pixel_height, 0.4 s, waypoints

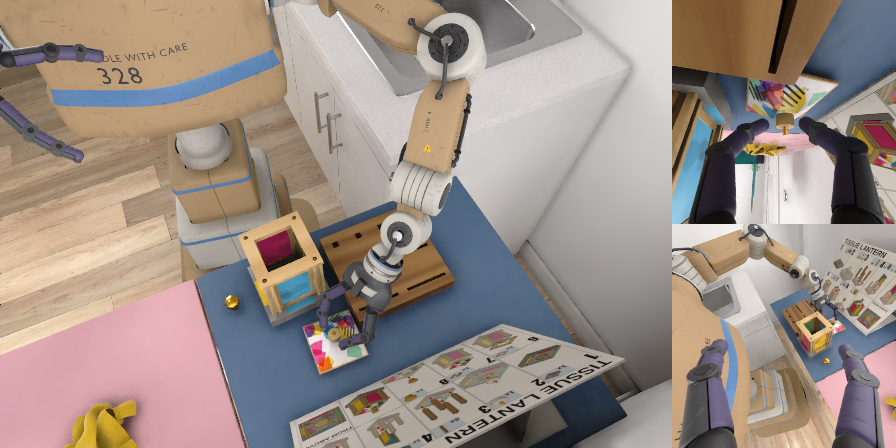R -350 443 462, 82 56 10, -4 23 -97, 126, tips 0 -74 146, 0 74 147. L -35 823 277, -50 75 -44, 66 0 -75, 34, tips 0 26 146, 0 -25 146. Base. Camera 872, -3 85 52, 100 4 0

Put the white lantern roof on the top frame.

R081102428 L334331049500500500490t500494500i500506500 B500500500
